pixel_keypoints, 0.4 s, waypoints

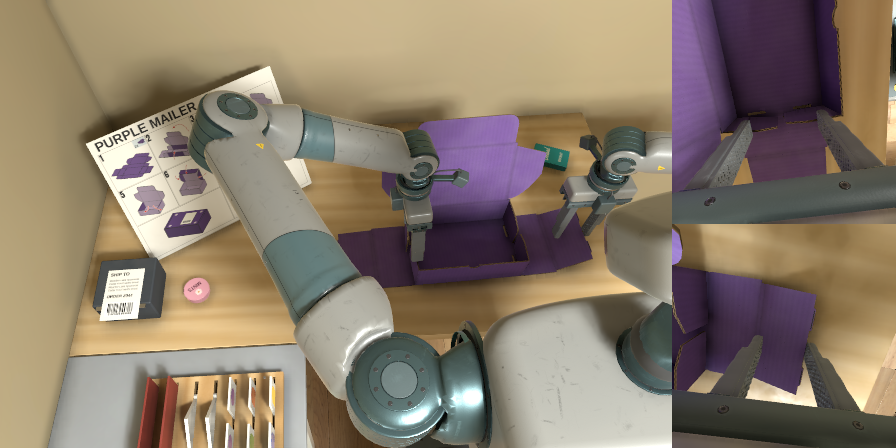R 519 13 1214, -1 56 83, 100 -6 6, 56. L 165 28 1176, 10 57 81, 8 81 -58, 86. Base. Camera 1081, -3 -56 -83

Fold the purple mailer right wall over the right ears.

R749445476710498477741496478 L576471505580554503571489506 B500500500
